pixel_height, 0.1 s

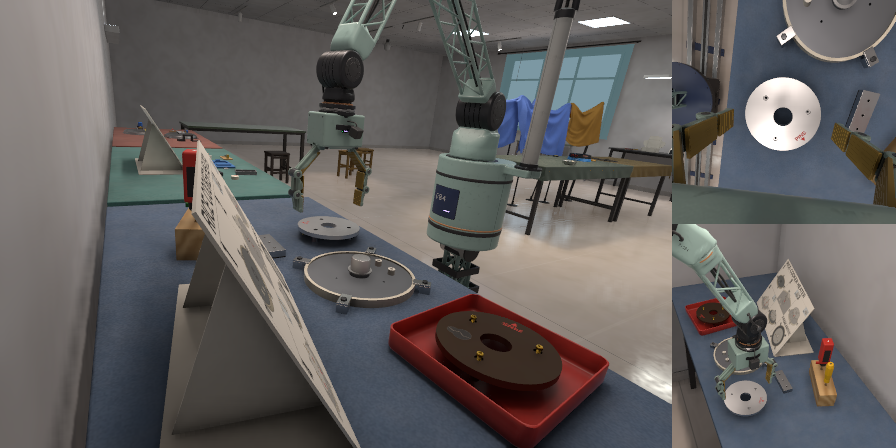R 4 255 939, 0 100 0, -83 0 -56, 176. Camera 336, 2 30 95, 100 -8 0

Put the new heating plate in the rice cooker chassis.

R328210072
